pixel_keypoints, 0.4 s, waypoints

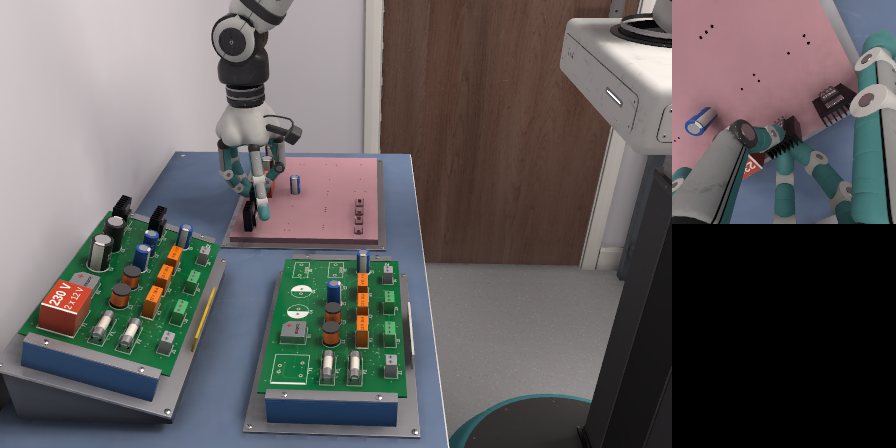R -138 -62 1042, 1 86 51, -100 -1 5, 11, tips 0 -13 147, 100 -33 140, 7 11 146, -7 11 146, -101 -32 139. Base. Camera 516, -1 -86 -51

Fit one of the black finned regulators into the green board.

R415305444427413448415412447t500514492i501500499m494490494r506489493l508502505 B500500500
